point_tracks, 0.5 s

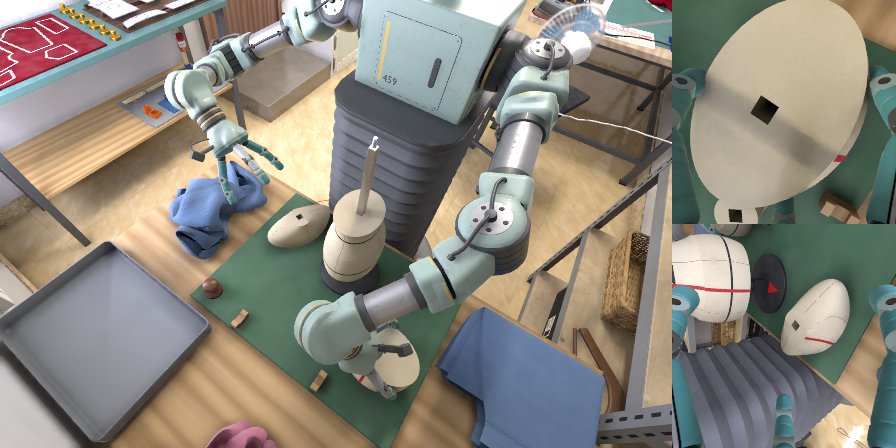R -181 -100 776, 56 78 27, -37 -6 93, 142, tips 0 -81 146, 71 41 146, -71 41 147. L 80 270 681, 41 47 78, 32 73 -60, 129, tips 0 75 147, 63 -38 147, -60 -34 147. Base. Camera 767, 6 -58 -82
0: (224.1, 136.1, 0.743)
1: (263.4, 177.9, 0.701)
2: (252.7, 181.9, 0.851)
3: (0.000, -0.081, 0.146)
4: (0.071, 0.041, 0.146)
5: (-0.071, 0.041, 0.147)
10: (352.9, 344.0, 0.587)
11: (389.7, 392.6, 0.636)
12: (360.7, 321.8, 0.726)
13: (0.000, 0.075, 0.147)
14: (0.063, -0.038, 0.147)
15: (-0.060, -0.034, 0.147)
base: (0.000, 0.000, 0.000)

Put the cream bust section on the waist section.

0: (224.1, 136.2, 0.743)
1: (263.5, 178.1, 0.701)
2: (252.7, 182.0, 0.851)
3: (0.000, -0.082, 0.146)
5: (-0.071, 0.041, 0.146)
10: (354.7, 332.8, 0.560)
11: (390.2, 381.2, 0.613)
12: (364.5, 315.3, 0.694)
13: (0.000, 0.045, 0.150)
14: (0.024, -0.013, 0.147)
15: (-0.020, -0.013, 0.144)
